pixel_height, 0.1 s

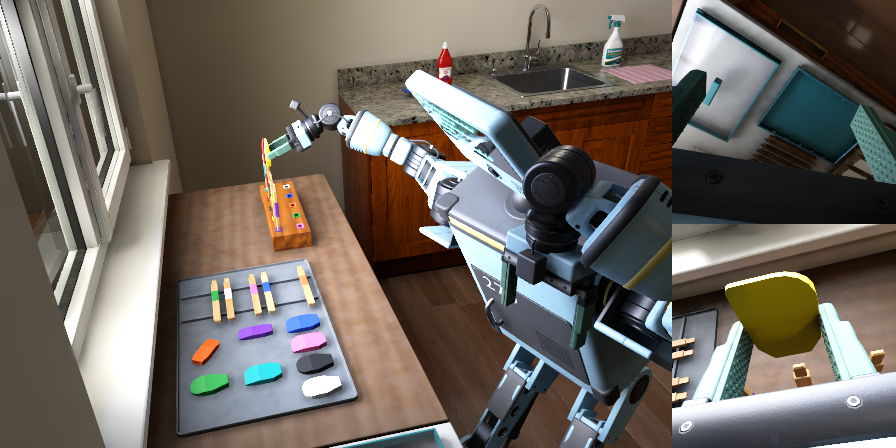R -230 628 1664, -90 41 -18, -20 -1 98, 50. L 257 518 672, 0 100 0, 54 0 -84, 110. Base. Camera 903, -3 47 88, 100 6 0

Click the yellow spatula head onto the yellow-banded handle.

R270152270500500500487 L541316385 B500500500
